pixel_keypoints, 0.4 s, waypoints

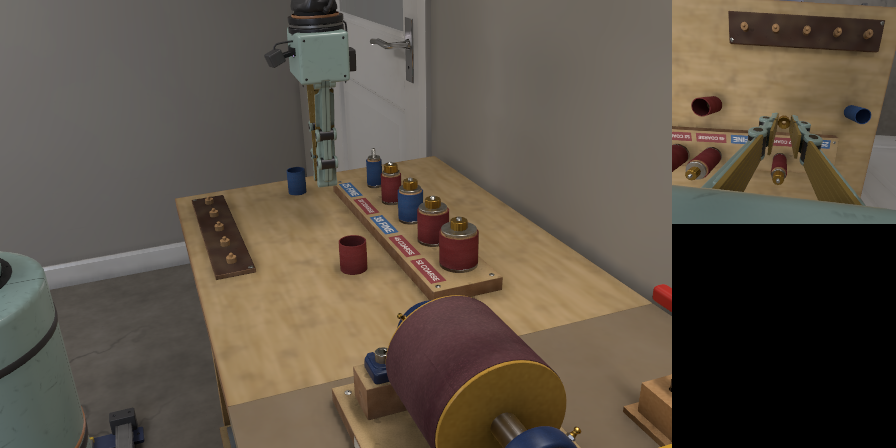R -20 -94 1191, 5 92 40, -21 -38 90, 23. Base. Camera 1300, -6 -91 -41

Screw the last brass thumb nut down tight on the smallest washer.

R517277548525377553515371542 B500500500
